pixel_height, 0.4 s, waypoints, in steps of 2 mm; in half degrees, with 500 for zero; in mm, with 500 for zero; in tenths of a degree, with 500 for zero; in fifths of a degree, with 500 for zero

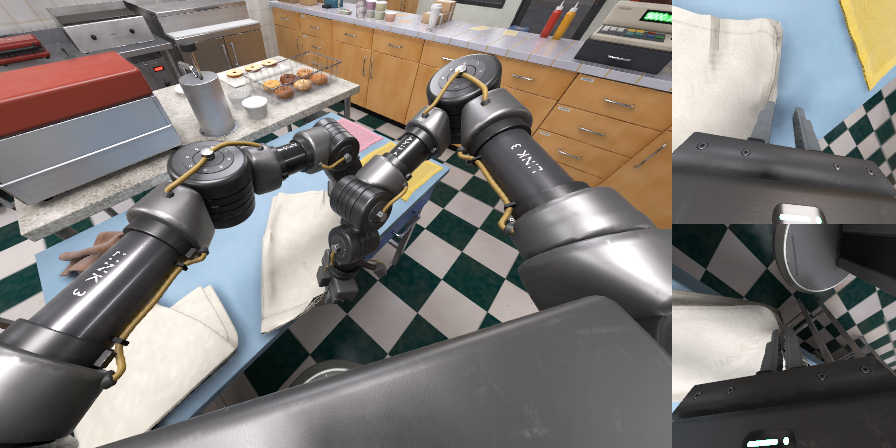R -18 546 203, -24 96 -15, 26 -8 -96, 5. L 53 520 496, 19 92 33, 98 -18 -5, 27. Base. Head -14 52. Camera 1423, 0 78 62, 100 0 0

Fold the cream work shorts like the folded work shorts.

R328295438500500500495 L350202453501500500500 B500500500 E503499
